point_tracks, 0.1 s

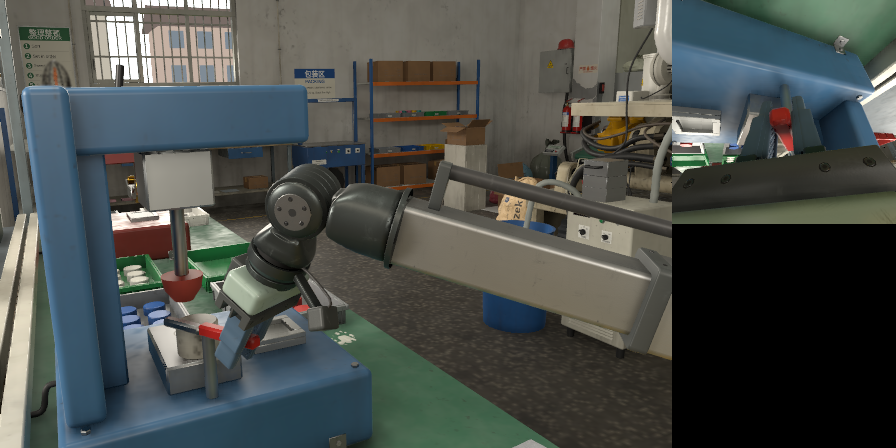R -120 151 699, -40 80 45, -54 19 -82, 21. Camera 477, -3 -98 -21
0: (270.6, 272.5, 0.645)
1: (246.8, 342.5, 0.715)
2: (223.9, 354.7, 0.682)

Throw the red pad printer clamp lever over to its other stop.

0: (260.7, 276.0, 0.633)
1: (237.6, 347.7, 0.700)
2: (224.4, 353.3, 0.686)
